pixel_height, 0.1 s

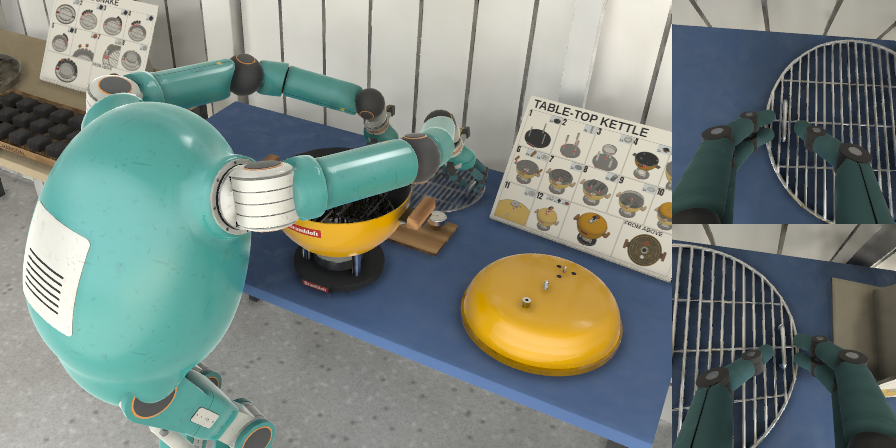R 328 948 1541, 43 85 32, 84 -24 -50, 21, tips 0 -20 145, 12 18 147, -12 18 147. L 135 940 1652, 26 87 42, 86 -1 -51, 21, tips 0 20 145, 12 -17 147, -12 -18 147. Base. Camera 987, 0 57 82, 100 1 0

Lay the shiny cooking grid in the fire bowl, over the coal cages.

R471184031500500500493t500504500i500497500m500496500 L390161034500500500496t500499500i500502500m500501500 B500500500
